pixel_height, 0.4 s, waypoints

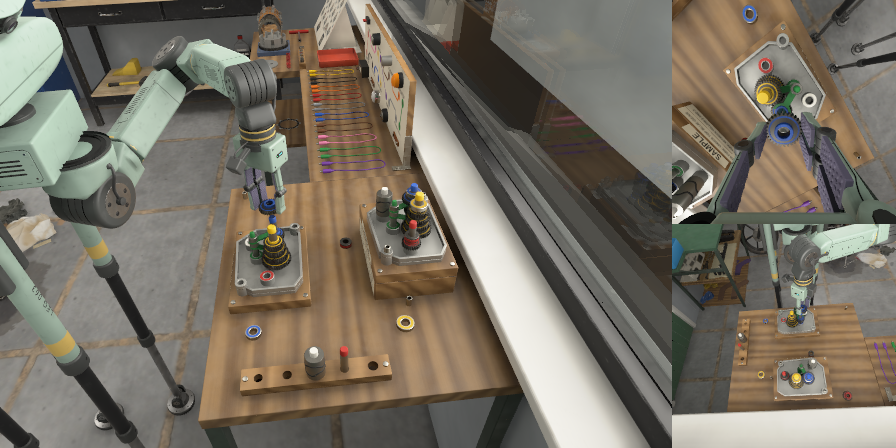R -154 535 711, -1 100 0, -87 -1 49, 41. Base. Camera 708, -2 65 76, 100 3 0

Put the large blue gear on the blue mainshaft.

R269204165499500500490 B500500500
